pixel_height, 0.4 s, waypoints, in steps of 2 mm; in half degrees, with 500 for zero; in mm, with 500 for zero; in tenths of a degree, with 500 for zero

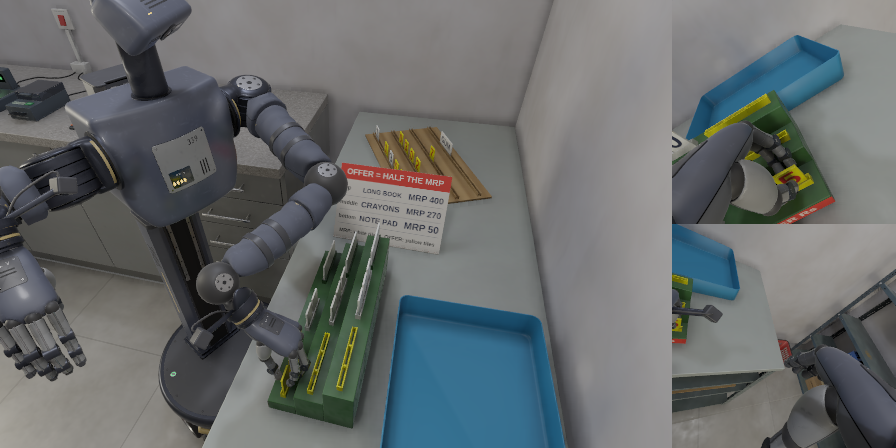R -393 486 332, 0 100 0, 61 0 -79, 96, tips 15 -12 123, 21 106 124, 4 106 125, -13 107 122, -28 104 102. L -107 715 388, 3 98 -17, -97 8 23, 11, tips 15 -34 124, 24 -60 125, 6 -60 125, -10 -42 57, -22 -41 51. Base. Camera 1641, -1 66 76, 100 1 0

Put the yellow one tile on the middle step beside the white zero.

R064331577t500500500 L282365479500500500505t500502500i500499500m501497500r500501505l501502507 B500500500
